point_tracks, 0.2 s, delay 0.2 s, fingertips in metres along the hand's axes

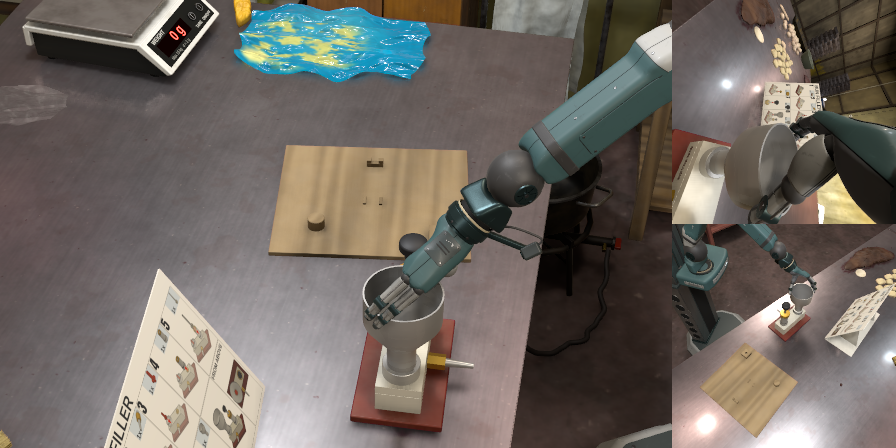R 98 103 1577, -33 48 81, -69 46 -56, 96, tips 15 -15 121, 22 110 121, 5 109 125. Base. Camera 1334, -1 -76 -65
0: (439.8, 257.1, 1.480)
1: (431.4, 275.9, 1.610)
2: (377.2, 316.6, 1.545)
3 thumb: (0.015, -0.015, 0.121)
4 index: (0.022, 0.110, 0.121)
5 middle: (0.005, 0.109, 0.125)
base: (0.000, 0.000, 0.000)

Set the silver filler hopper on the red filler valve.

0: (440.3, 258.0, 1.481)
1: (431.9, 276.8, 1.610)
2: (377.6, 317.5, 1.546)
3 thumb: (0.015, -0.019, 0.119)
4 index: (0.022, 0.114, 0.119)
5 middle: (0.005, 0.113, 0.123)
base: (0.000, 0.000, -0.001)
